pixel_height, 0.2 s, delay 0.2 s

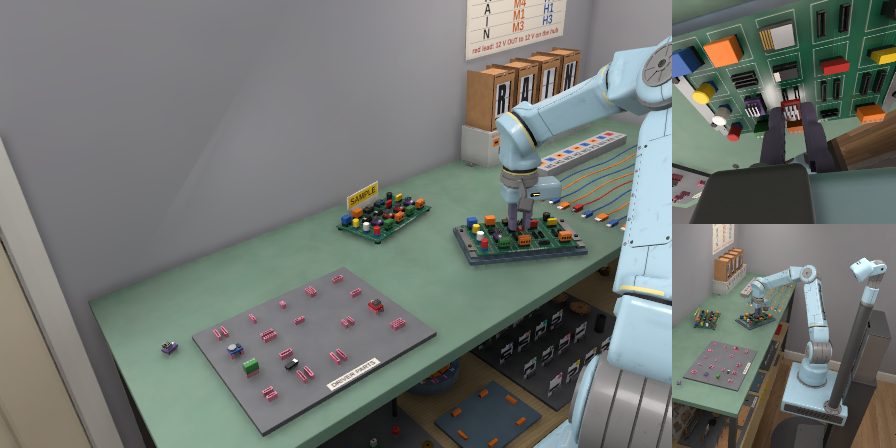R 315 521 928, 1 100 0, 100 -1 5, 16. Base. Camera 577, -4 47 88, 100 8 0

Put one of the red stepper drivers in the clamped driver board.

R514228044500501501484 B500500500
